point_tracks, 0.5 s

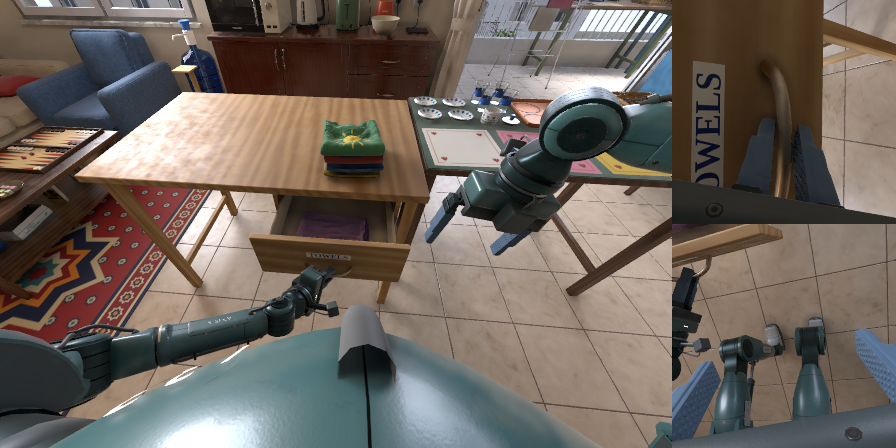R 217 29 415, -18 64 75, 98 18 8, 110. L -19 140 685, 47 -24 85, -23 90 38, 16. Base. Head 5 48. Camera 1271, 0 -67 -74
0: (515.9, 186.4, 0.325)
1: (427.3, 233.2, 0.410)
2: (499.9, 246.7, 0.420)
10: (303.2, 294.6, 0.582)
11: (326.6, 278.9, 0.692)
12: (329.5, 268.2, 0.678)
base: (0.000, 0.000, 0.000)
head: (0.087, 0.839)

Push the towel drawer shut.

0: (516.0, 186.2, 0.325)
1: (427.4, 233.0, 0.410)
2: (499.9, 246.5, 0.420)
10: (306.4, 278.0, 0.611)
11: (328.9, 263.4, 0.717)
12: (330.6, 257.5, 0.710)
head: (0.085, 0.838)
